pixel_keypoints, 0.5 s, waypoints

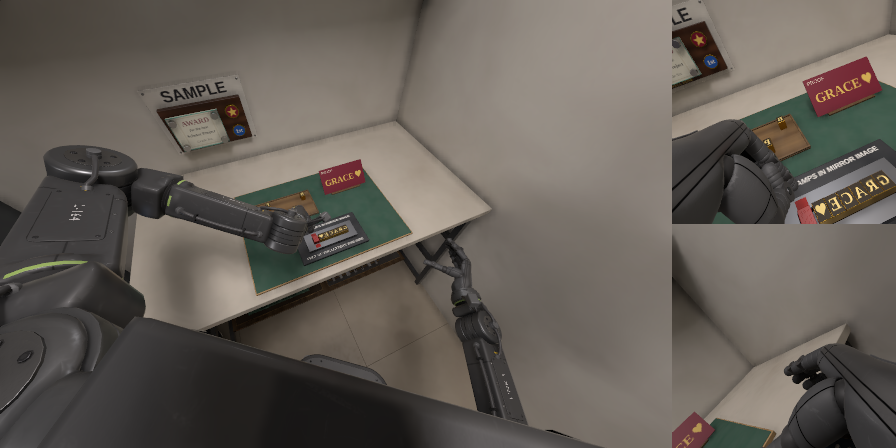R 287 78 624, -62 -57 54, 78 -54 31, 81, tips 13 -10 103, 18 89 104, 3 90 105, -11 90 102, -24 88 86. L -67 4 635, 36 38 85, 44 74 -52, 0, tips 18 -37 67, 14 -41 105, 5 -37 62, -8 -34 55, -19 -33 50. Base. Camera 625, 0 -59 -81

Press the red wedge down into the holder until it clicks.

R642586501 L449451421476489434472481435t501500501i500500500m500500500r500500501l500501500 B500500500
